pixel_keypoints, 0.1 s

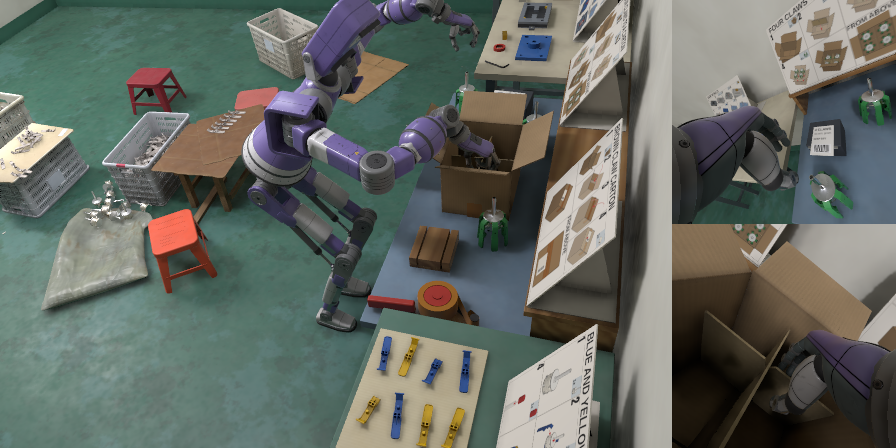R 451 -174 1869, 16 71 68, 95 7 -30, 40, tips 15 19 124, 23 74 125, 6 74 125, -10 40 66. L 460 -639 2140, 24 70 67, -96 28 6, 40, tips 15 -19 124, 24 -74 125, 6 -74 125, -10 -40 67. Base. Camera 1326, -14 -73 -67

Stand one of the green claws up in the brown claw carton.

R643360491632407492654408491t500500500i500501500m500500500r500500500 L623186500618237500636228500t500500500i500500500m500500500r500501500 B500500500
